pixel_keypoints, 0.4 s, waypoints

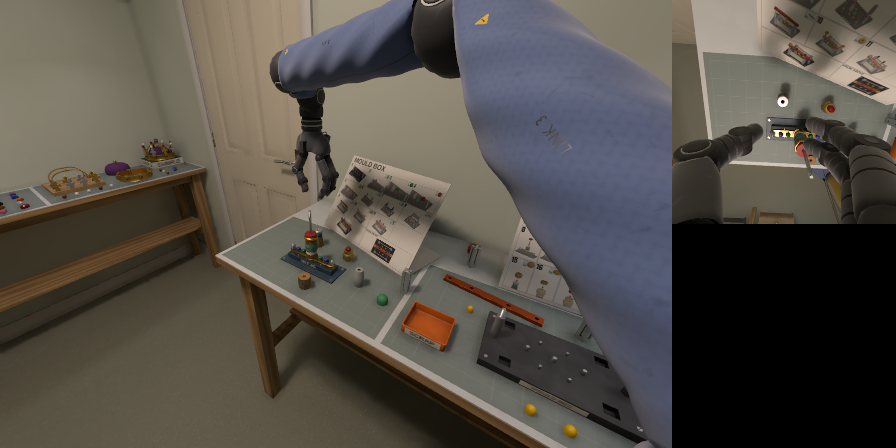R -68 -111 827, 0 88 47, 82 27 -51, 54, tips 0 -39 176, 15 38 178, -15 37 178. Base. Head 2 28. Camera 1364, 0 -88 -47

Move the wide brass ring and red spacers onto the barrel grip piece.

R471390387462449399484458387t500500500i500500500m500500500 B500500500
